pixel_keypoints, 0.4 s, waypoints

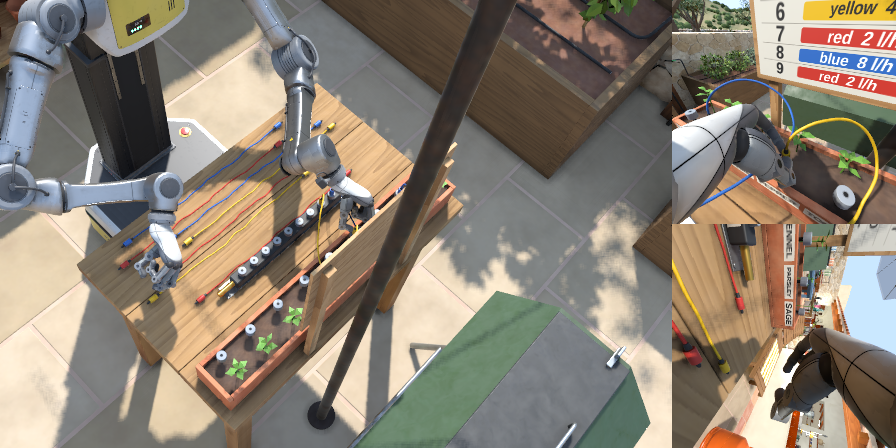R -454 141 1679, -62 76 17, 72 65 -25, 14, tips 16 29 122, 18 72 123, 7 47 80, -11 43 71. L 47 17 1792, -8 89 45, -99 -3 -12, 0, tips 18 -40 122, 19 -64 124, 7 -49 68, -11 -47 60. Base. Camera 1708, 11 -46 -88

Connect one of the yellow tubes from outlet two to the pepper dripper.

R341529500307578501318594500t500499499i500500500m500500500r500500499 L522447502511509502522510502t503476489i505524486m500500500r500500500 B500500500
